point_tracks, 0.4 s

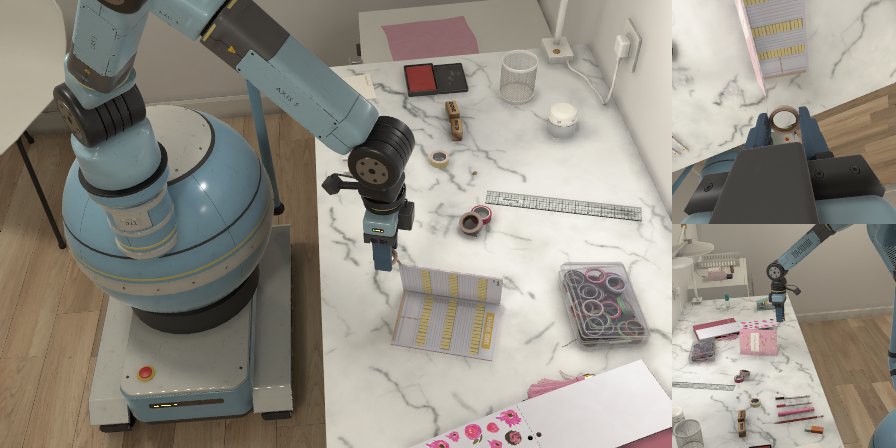R 83 48 1286, 8 68 73, -23 72 -65, 39. Camera 1146, -8 -68 -73
0: (382.8, 201.4, 1.199)
1: (388.3, 238.9, 1.305)
2: (381.6, 265.3, 1.267)

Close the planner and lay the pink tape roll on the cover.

0: (385.0, 243.3, 1.206)
1: (390.2, 278.1, 1.311)
2: (383.9, 303.8, 1.275)
